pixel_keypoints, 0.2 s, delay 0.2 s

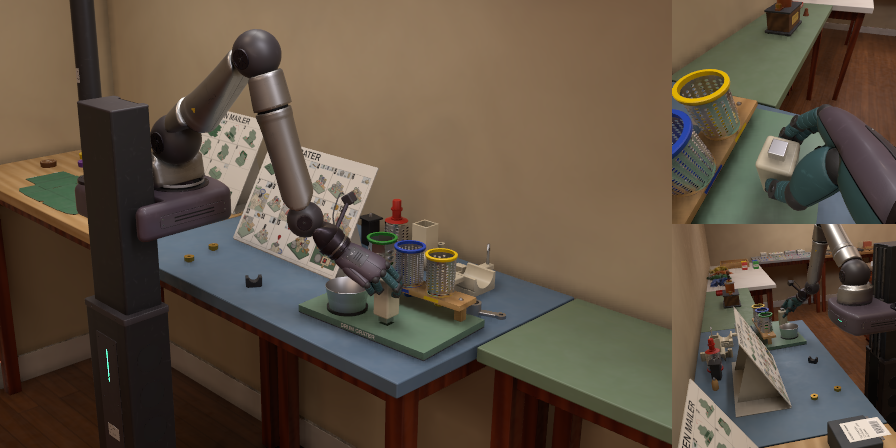R 109 135 1985, 40 63 67, 72 24 -65, 36, tips 15 20 124, 24 71 126, 7 72 125, -10 43 56, -22 42 51. Base. Camera 1759, 0 -95 -32

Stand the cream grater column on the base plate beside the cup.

R528551503543595500557603505t502526493i499487497m499487496r500499501l500500500 B500500500
